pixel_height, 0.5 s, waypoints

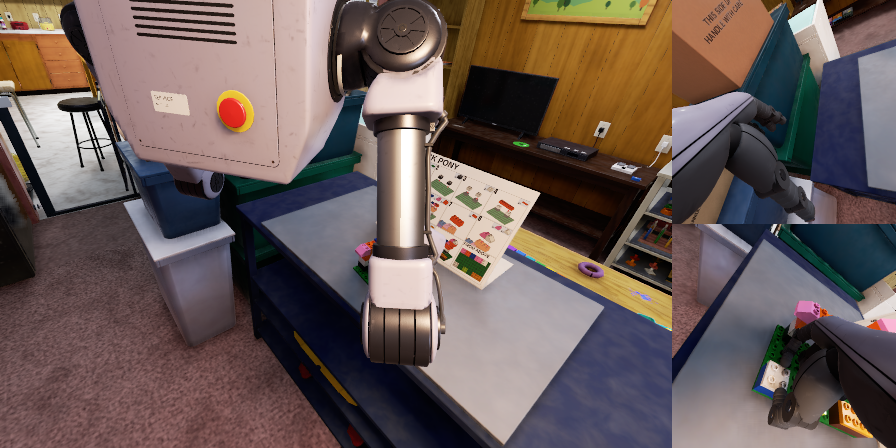R 160 603 670, 1 100 0, -40 0 92, 16, tips 15 23 109, 22 64 110, 5 43 64, -12 42 57, -28 40 52. L -279 290 1018, 0 100 0, -27 0 -96, 96, tips 15 12 123, 26 -105 124, 5 -106 125, -16 -106 122, -40 -102 103. Base. Camera 642, 3 53 84, 100 -5 0

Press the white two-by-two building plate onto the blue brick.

R382277053500499500514t500491500i501512500m500500506r500499505l500499504 L239121352500500500500 B500500500
